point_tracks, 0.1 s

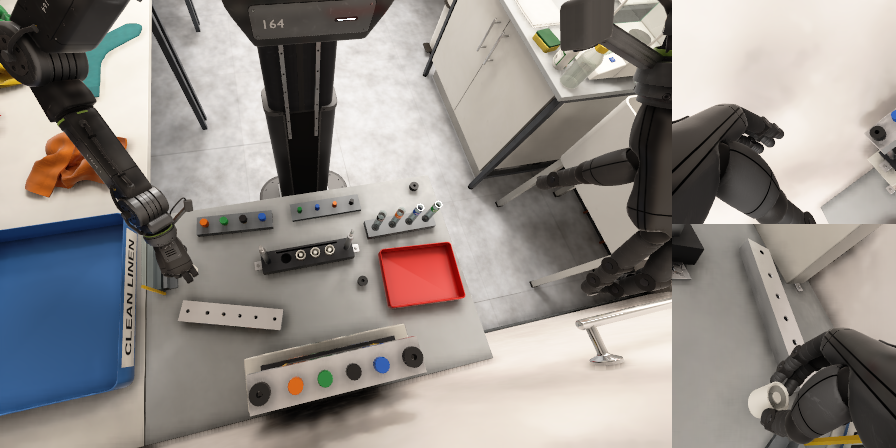R -370 112 756, -19 44 88, 53 80 -29, 19, tips 12 23 104, 20 56 105, 5 55 105, -8 33 52, -17 33 47. L 209 6 266, -8 36 93, -20 -92 34, 81, tips 13 10 103, 18 -89 104, 3 -90 105, -11 -90 102, -24 -88 86. Base. Camera 829, 8 -36 -93
0: (174.4, 250.1, 0.651)
1: (184.9, 260.9, 0.762)
2: (190.9, 274.1, 0.750)
3: (0.012, 0.023, 0.104)
4: (0.020, 0.056, 0.105)
5: (0.005, 0.055, 0.105)
6: (-0.008, 0.033, 0.052)
7: (-0.017, 0.033, 0.047)
10: (758.4, 149.9, 0.155)
11: (545.8, 179.8, 0.283)
12: (599.0, 285.4, 0.249)
13: (0.013, 0.010, 0.103)
14: (0.018, -0.089, 0.104)
15: (0.003, -0.090, 0.105)
16: (-0.011, -0.090, 0.102)
17: (-0.024, -0.088, 0.086)
base: (0.000, 0.000, 0.000)

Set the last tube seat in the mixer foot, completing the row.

0: (183.7, 240.2, 0.606)
1: (194.6, 255.9, 0.715)
2: (198.7, 264.6, 0.708)
3: (0.013, 0.036, 0.101)
4: (0.019, 0.047, 0.103)
5: (0.005, 0.049, 0.103)
6: (-0.008, 0.033, 0.050)
7: (-0.017, 0.033, 0.045)
10: (758.3, 149.1, 0.155)
11: (545.8, 179.6, 0.283)
12: (599.2, 285.1, 0.249)
